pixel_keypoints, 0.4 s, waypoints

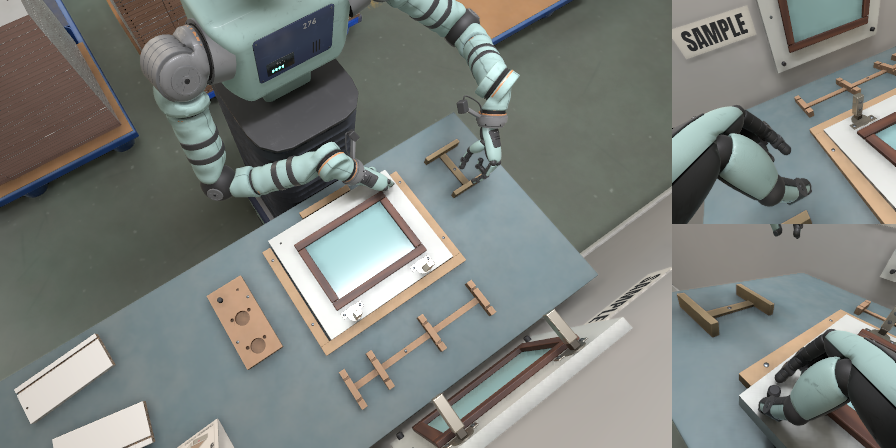R 126 -119 1102, 32 -12 94, 80 56 -20, 11, tips 13 22 105, 13 55 105, 6 37 57. L 313 -121 979, -42 55 72, -55 -79 28, 19, tips 12 -17 105, 13 -61 105, 6 -37 62. Base. Camera 1027, 0 -34 -94

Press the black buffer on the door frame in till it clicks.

R537429495540424497552436496t500500500i500501500m499501503 Lt499500500i500500500m500500499 B500500500
